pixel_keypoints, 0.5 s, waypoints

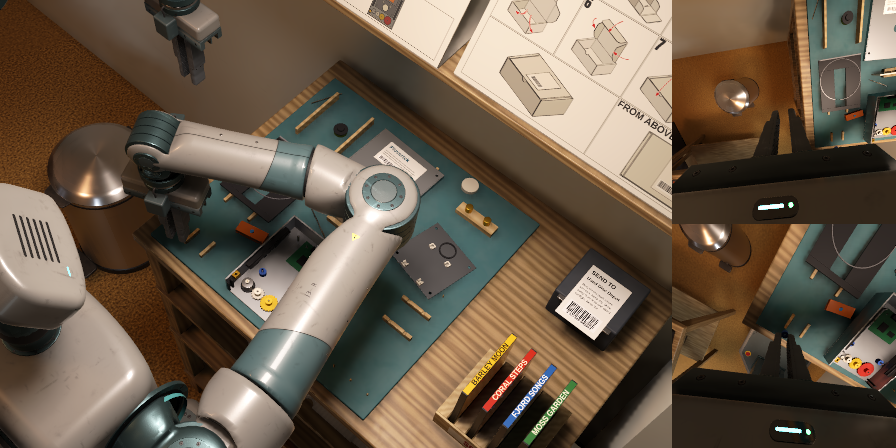R -268 12 1449, -4 51 86, 95 29 -13, 11. L -248 -262 1476, -3 51 86, 75 58 -32, 17. Base. Camera 1331, 3 -51 -86

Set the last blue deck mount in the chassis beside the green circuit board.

R454443501449503498460500503 L349199500364281500349264500 B500500500
